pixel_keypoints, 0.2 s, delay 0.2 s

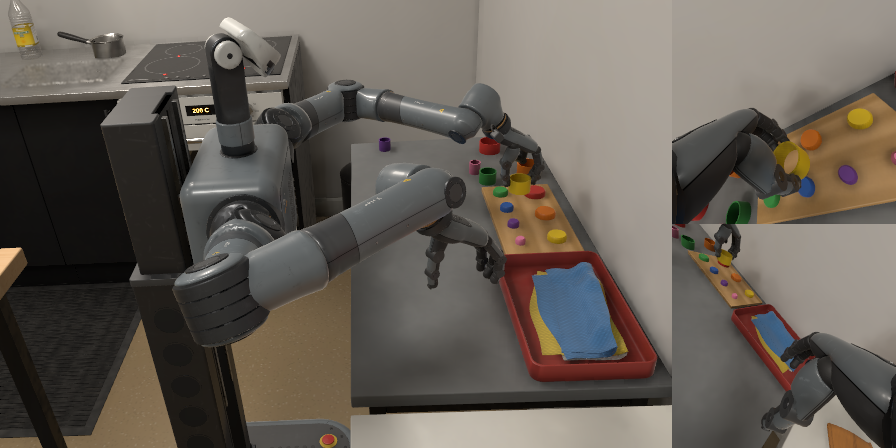R 207 83 1105, 6 86 51, 95 -21 25, 79, tips 16 -1 124, 28 95 125, 6 95 124, -17 95 121. L 432 -106 1544, 5 86 51, -98 16 -16, 42, tips 17 -16 124, 26 -75 125, 6 -74 125, -14 -42 56. Base. Camera 829, -7 -86 -51

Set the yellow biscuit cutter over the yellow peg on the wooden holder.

R624480500593583499648562501t500501500i500500500m500500500r500500500 L705380465690454468710450465t501489499i499506500m500505499r500500500 B500500500
